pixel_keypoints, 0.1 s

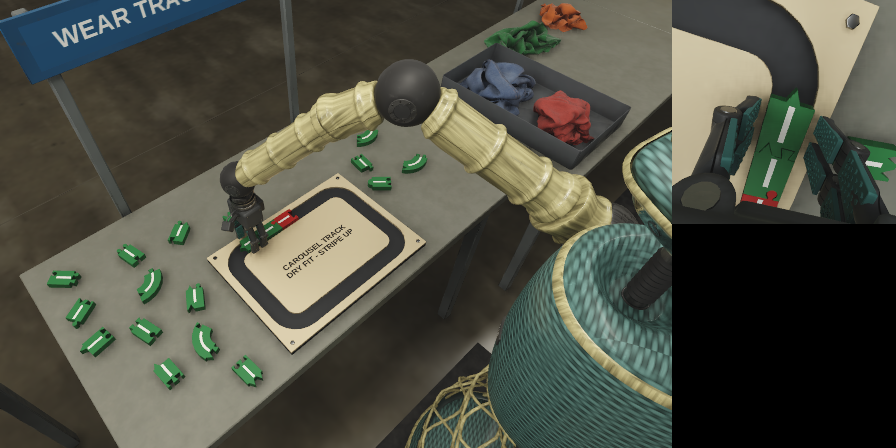R -234 37 1316, 0 63 78, -68 -57 46, 57. Base. Camera 1090, 0 -63 -78

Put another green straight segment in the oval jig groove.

R407469491424523493404501490 B500500500
